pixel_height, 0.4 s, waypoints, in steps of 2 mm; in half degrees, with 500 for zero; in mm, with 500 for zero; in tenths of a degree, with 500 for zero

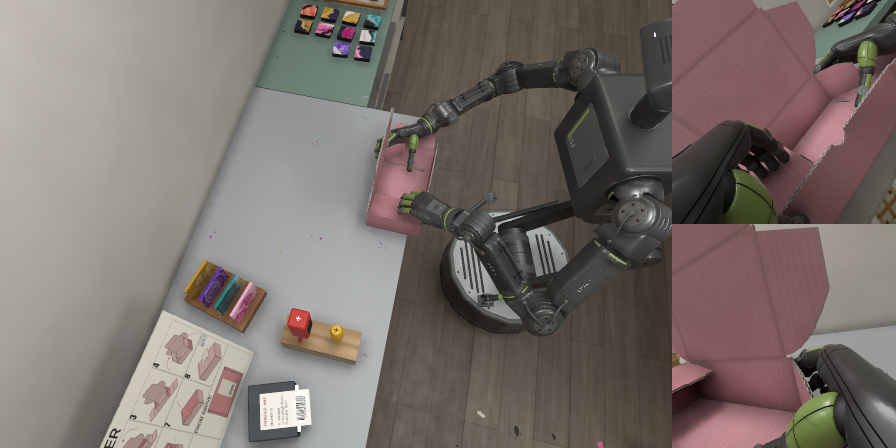R 164 1147 750, -37 46 -81, -89 -43 16, 86, tips 26 -3 125, 20 97 125, 4 98 125, -12 92 122, -28 93 107. L 211 1104 555, -22 95 20, 70 30 -64, 54, tips 15 -14 125, 21 -84 125, 4 -83 125, -12 -81 122, -28 -82 109. Base. Camera 2025, -1 90 43, 100 1 0

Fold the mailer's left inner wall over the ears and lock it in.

R393162436502500501504t489495499i501498501m500499500r500500500 L416211459497503497497t500499500i500500500m500503500r500503500l500503500 B500500500
